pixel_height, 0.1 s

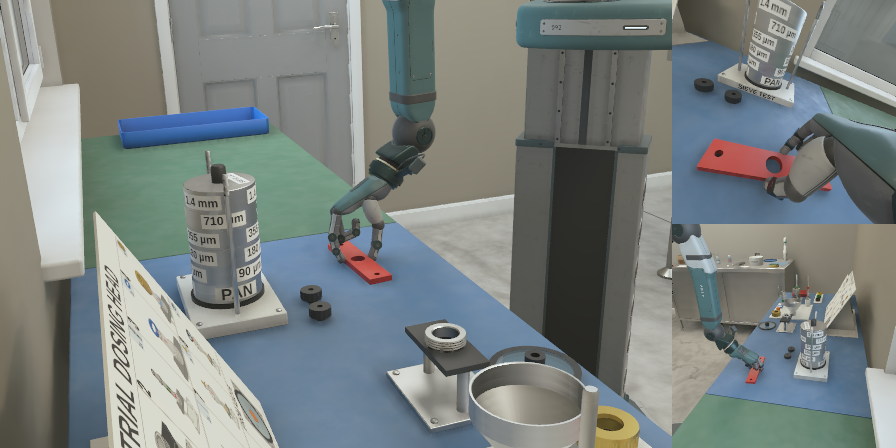R 16 479 1193, 2 95 -32, -100 0 -5, 24, tips 15 20 124, 15 73 125, 6 45 63. Base. Camera 494, -1 33 94, 100 4 0

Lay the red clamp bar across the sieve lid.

R355254014489511500485t502514498i502486497m500500500 B500500500
